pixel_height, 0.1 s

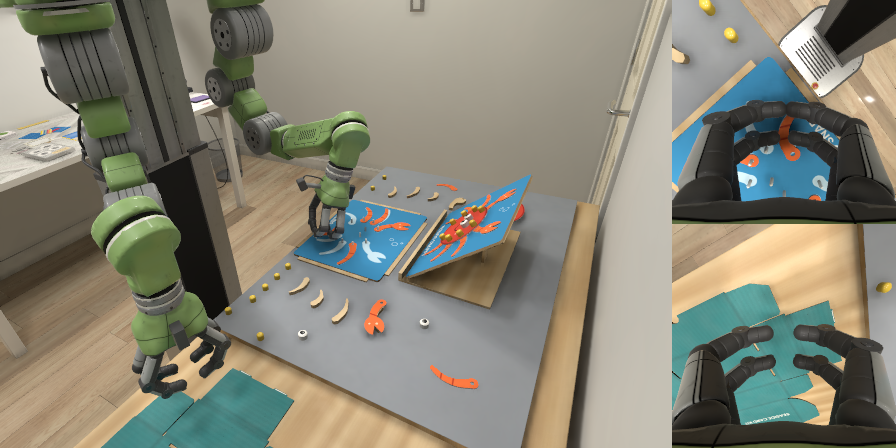R -251 506 408, 0 100 0, 79 0 61, 19, tips 18 -18 131, 18 18 131, -18 18 131, -18 -18 131. L -70 541 829, -32 94 -10, -30 0 95, 0, tips 18 8 130, 18 -5 130, -18 -12 130, -18 13 130. Base. Camera 580, -3 53 85, 100 6 0

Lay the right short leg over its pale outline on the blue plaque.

R189374074500500500499t500500499i500500500m500500500r500500500 L320234038500510500500t500499500i500502499m500503499r500496498 B500500500
